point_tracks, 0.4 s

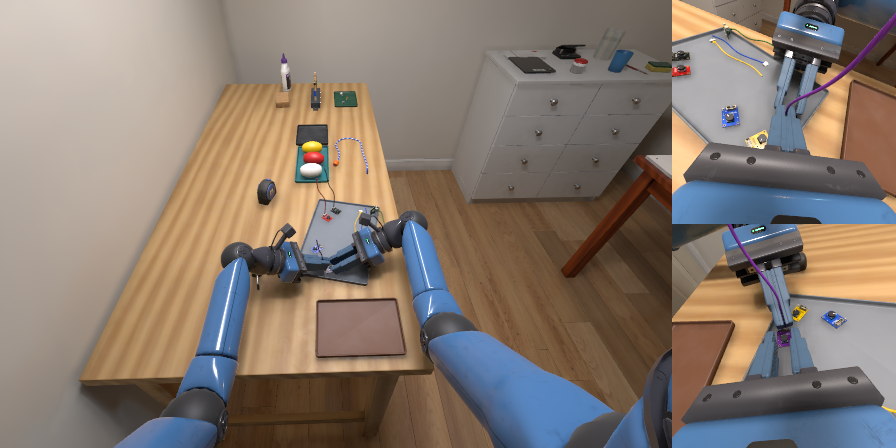R -1 107 852, -86 47 20, -22 -70 68, 21. L -34 103 842, 82 11 56, 35 67 -65, 1. Camera 708, 0 -70 -72
0: (374.8, 242.9, 0.828)
1: (336.4, 269.7, 0.838)
2: (333.0, 257.6, 0.866)
10: (280.0, 260.2, 0.775)
11: (323.5, 265.6, 0.835)
12: (320.9, 259.4, 0.849)

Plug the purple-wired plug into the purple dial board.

0: (374.7, 242.7, 0.830)
1: (335.5, 266.5, 0.846)
2: (333.8, 260.5, 0.860)
10: (280.6, 259.5, 0.775)
11: (325.1, 268.6, 0.828)
12: (319.9, 256.5, 0.856)
